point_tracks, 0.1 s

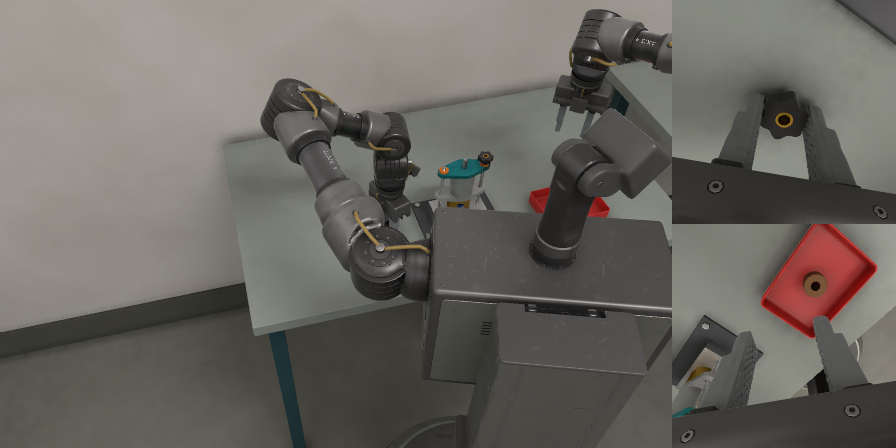R 544 -221 1435, 4 67 74, 91 29 -31, 46. L 130 4 1539, 4 67 74, 51 62 -59, 32. Base. Camera 1172, -4 -67 -74
0: (583.9, 84.0, 1.346)
1: (556.0, 123.8, 1.446)
2: (585.0, 130.7, 1.425)
10: (388.7, 190.6, 1.450)
11: (393.4, 231.4, 1.524)
12: (381.7, 218.4, 1.555)
base: (0.000, 0.000, 0.000)

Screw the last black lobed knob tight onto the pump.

0: (583.9, 84.0, 1.346)
1: (556.0, 123.9, 1.445)
2: (585.0, 130.7, 1.425)
10: (388.9, 189.1, 1.447)
11: (392.5, 228.9, 1.524)
12: (382.9, 218.2, 1.549)
